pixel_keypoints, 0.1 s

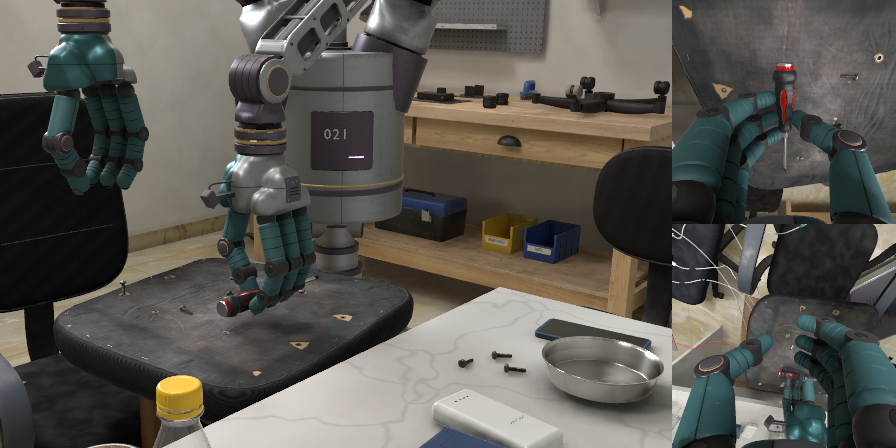R -411 -84 1375, -1 97 24, 41 -21 89, 39, tips 0 -35 231, 37 32 234, 0 32 234, -37 32 234. L -125 110 1359, -1 97 24, -77 -17 62, 17, tips 0 25 231, 37 -25 234, 0 -20 234, -37 -14 235. Camera 461, 1 -97 -25

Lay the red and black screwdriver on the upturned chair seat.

R254320499248429502269422498t500500500i500500500m500500500r500500500 L425504503420605498429610505t500486495i500507498m500509497r500507497
